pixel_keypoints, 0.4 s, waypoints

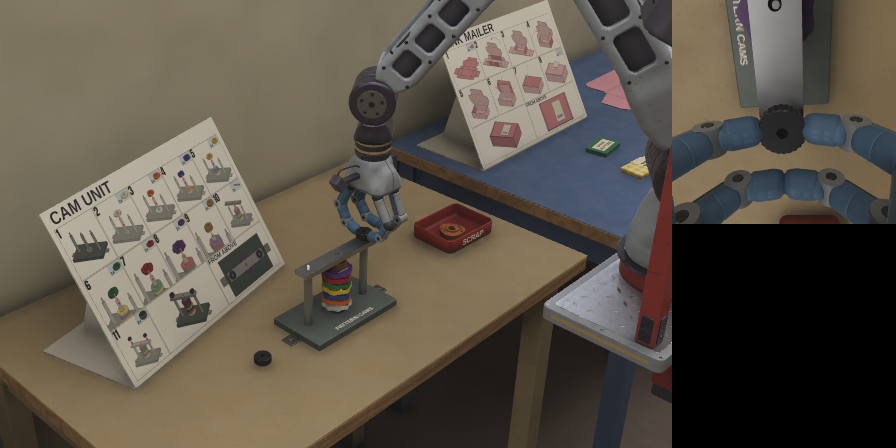R 59 16 1682, -1 87 49, -70 -35 62, 21, tips 18 -19 131, 18 18 131, -18 6 127, -18 -6 127. Base. Camera 1746, 1 -87 -49

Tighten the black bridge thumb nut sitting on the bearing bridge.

R538426491535526492538515490t500511494i500481490m500492496r500508496 B500500500
